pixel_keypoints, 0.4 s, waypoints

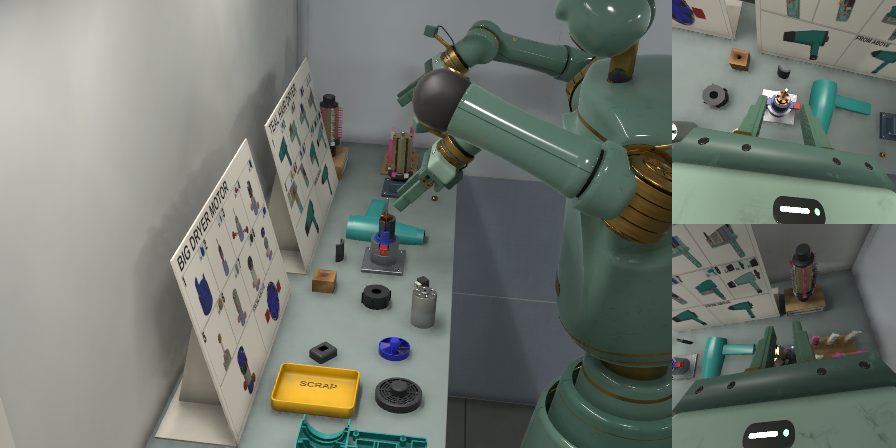R 151 -280 1957, -78 53 33, 7 -46 89, 24. L 125 -49 1642, -66 61 44, 18 -44 88, 46. Base. Camera 851, 3 -89 -46

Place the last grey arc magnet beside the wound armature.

R611264500 L562404509537469513529489514 B500500500
